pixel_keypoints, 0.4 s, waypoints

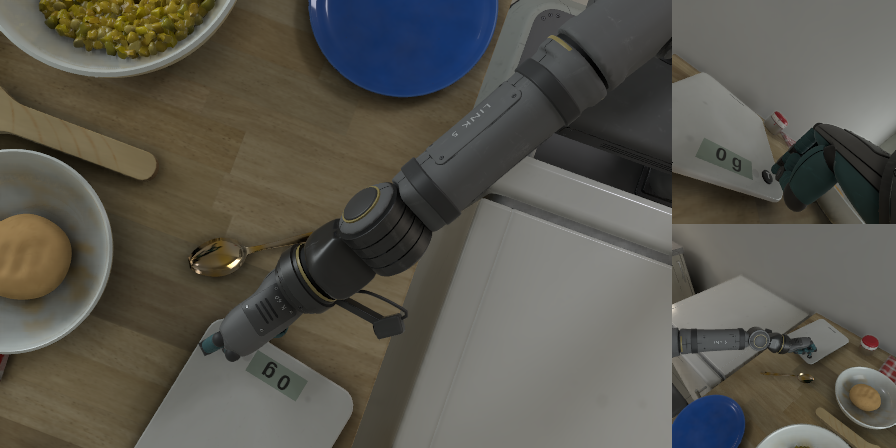R -105 121 787, -40 32 86, -75 42 -51, 0, tips 18 37 67, 15 40 104, 5 37 62. Camera 832, -1 -8 -100

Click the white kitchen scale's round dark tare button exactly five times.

R435638525t501500500i500501500m500500500
